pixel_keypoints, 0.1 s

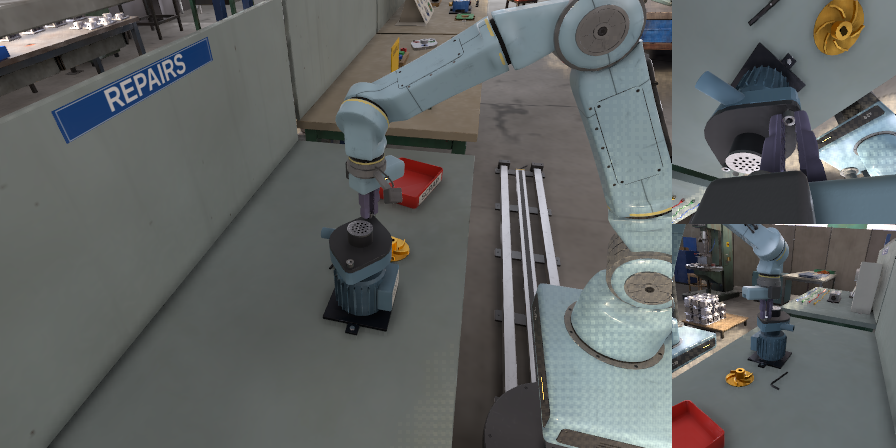R 60 -26 791, 6 80 60, 79 -40 46, 11. Camera 648, -6 -79 -61

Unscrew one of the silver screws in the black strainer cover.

R530395499528484497533474502
